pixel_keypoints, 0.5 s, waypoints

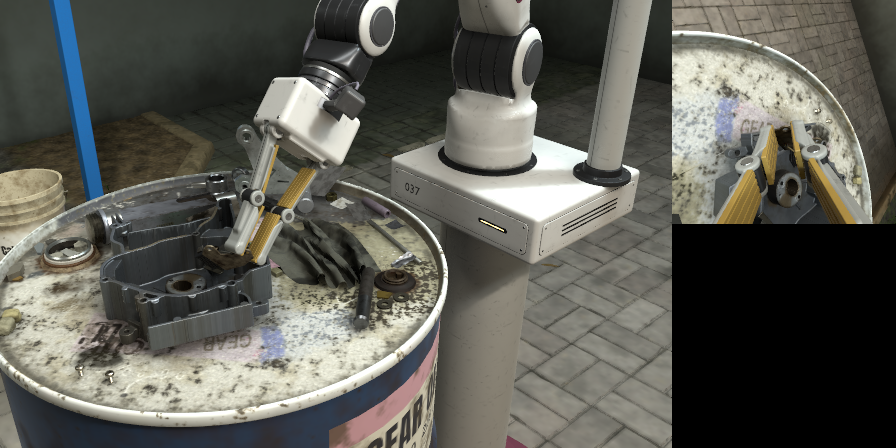R -93 20 779, -41 90 -15, -67 -41 -61, 16. Camera 494, -1 -88 -47

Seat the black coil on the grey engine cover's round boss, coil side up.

R424363533389508558382507563
